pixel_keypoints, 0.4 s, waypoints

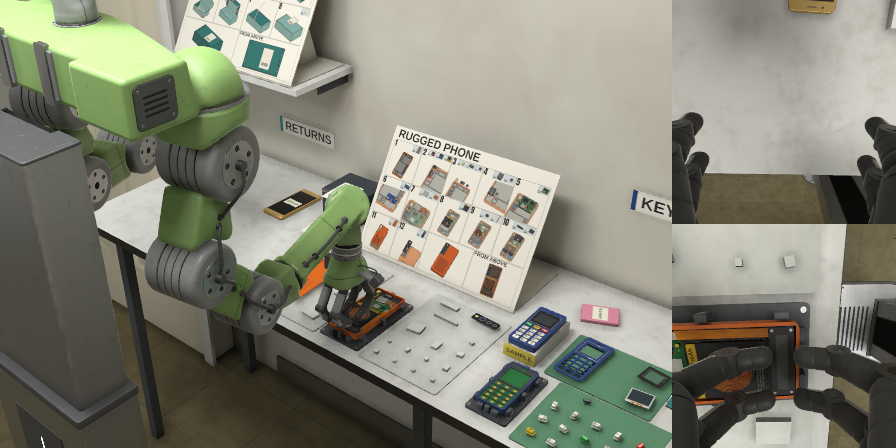R 20 193 1734, 0 89 45, -66 34 -67, 14, tips 18 -15 131, 18 15 130, -18 15 131, -18 -15 131. L -287 -121 2036, 3 86 50, 75 31 -59, 126, tips 18 74 147, 18 -74 147, -18 -74 147, -18 74 147. Base. Camera 1077, -3 -86 -50

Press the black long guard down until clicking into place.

R508572500512643501506650507t500508499i500492500m500492500r500508500 L373353500 B500500500
